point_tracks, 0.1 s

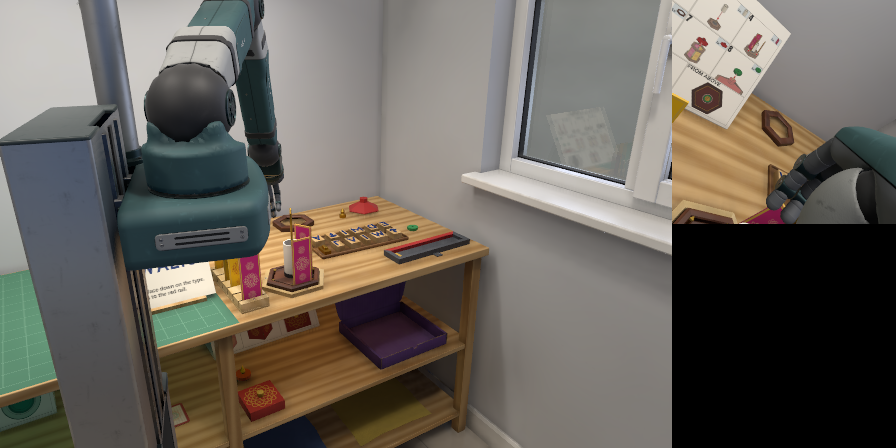R -169 -39 1426, 9 89 46, -4 -45 89, 19, tips 15 30 125, 21 64 126, 4 64 125. Base. Camera 729, -1 -93 -37
0: (266.3, 167.2, 1.371)
1: (272.3, 211.6, 1.409)
2: (273.2, 205.5, 1.443)
3: (0.015, 0.030, 0.125)
4: (0.021, 0.064, 0.126)
5: (0.004, 0.064, 0.125)
base: (0.000, 0.000, 0.000)

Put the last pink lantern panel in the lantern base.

0: (255.5, 177.0, 1.349)
1: (266.3, 221.3, 1.386)
2: (265.4, 215.3, 1.420)
